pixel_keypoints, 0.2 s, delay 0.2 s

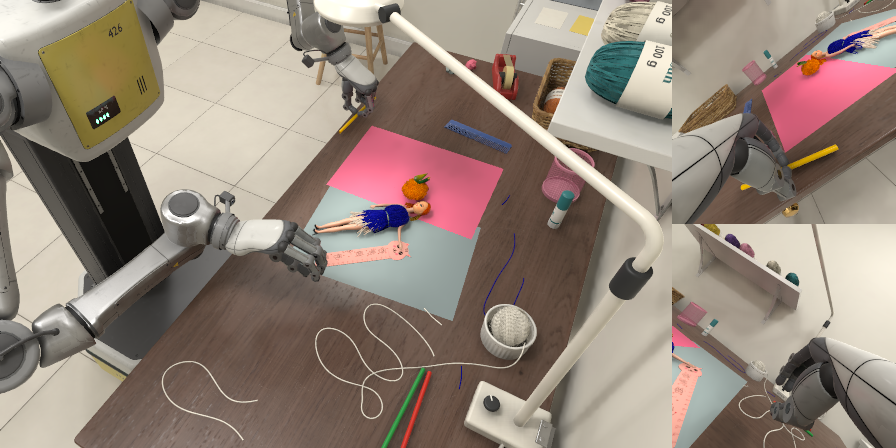R -44 75 887, 64 63 43, 71 -28 -64, 24, tips 15 30 134, 25 71 135, 7 70 135, -11 71 132. L 58 -290 1321, 0 65 76, -88 -36 32, 0, tips 18 -42 122, 20 -59 124, 7 -47 69, -11 -45 61. Camera 833, 0 -65 -76

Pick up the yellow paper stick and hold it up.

R427498500467566498482558502t500500500i500499500r500501500 L537268446531330449538333449t501494498i501505497m500500499r500499499
